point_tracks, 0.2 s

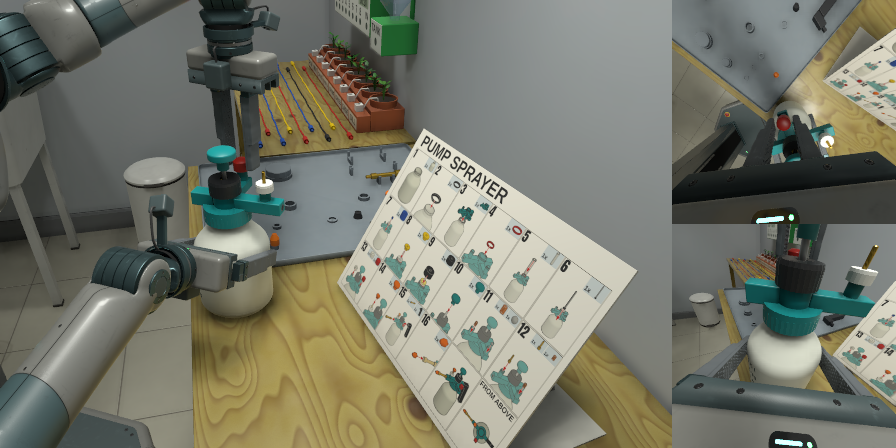R -165 43 905, 29 -9 95, 95 16 -27, 117. L -149 -102 883, 0 86 51, 89 24 -40, 33. Base. Camera 593, 0 -86 -51
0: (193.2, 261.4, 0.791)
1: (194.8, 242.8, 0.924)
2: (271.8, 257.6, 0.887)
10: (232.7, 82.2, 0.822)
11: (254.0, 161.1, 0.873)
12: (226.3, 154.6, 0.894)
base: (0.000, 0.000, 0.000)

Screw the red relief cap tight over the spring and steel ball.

0: (193.3, 261.3, 0.790)
1: (197.5, 243.3, 0.922)
2: (268.9, 257.1, 0.888)
10: (233.0, 82.4, 0.823)
11: (251.4, 159.6, 0.879)
12: (228.9, 156.3, 0.890)
